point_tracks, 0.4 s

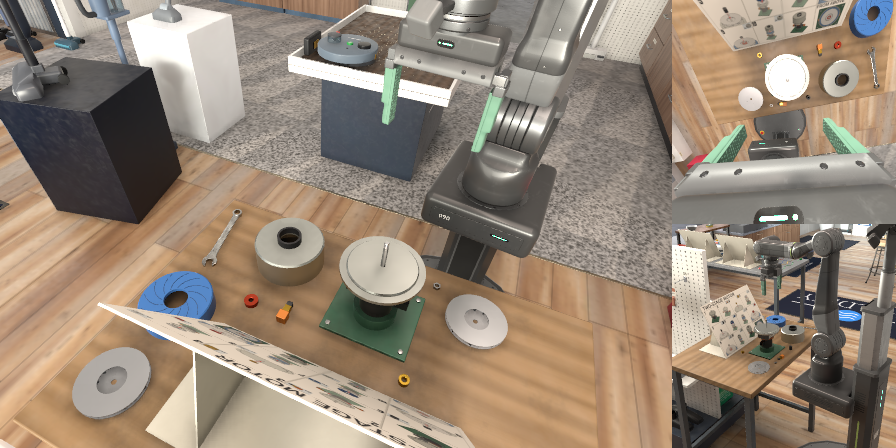R 122 -124 490, -4 72 69, -86 -37 34, 110. Base. Camera 614, 4 -72 -69
0: (455.3, 22.9, 0.407)
1: (482.3, 140.3, 0.468)
2: (385.0, 111.0, 0.512)
base: (0.000, 0.000, 0.000)

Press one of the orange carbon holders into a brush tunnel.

0: (455.4, 22.9, 0.407)
1: (482.3, 140.3, 0.468)
2: (385.1, 111.0, 0.512)
base: (0.017, -0.034, 0.095)
